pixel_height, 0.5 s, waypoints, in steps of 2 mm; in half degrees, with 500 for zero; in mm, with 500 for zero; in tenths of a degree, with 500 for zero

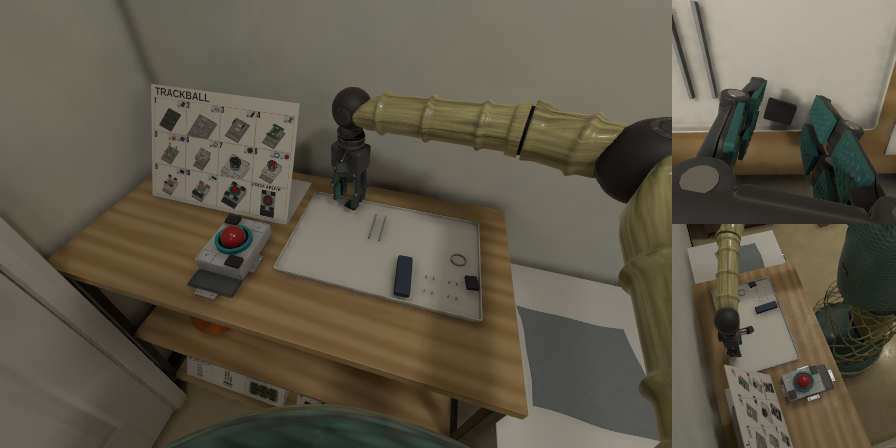R 35 516 636, 0 100 1, -82 0 57, 44. Base. Camera 1374, 0 70 71, 100 0 0

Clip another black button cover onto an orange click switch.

R348202414500501500500 B500500500
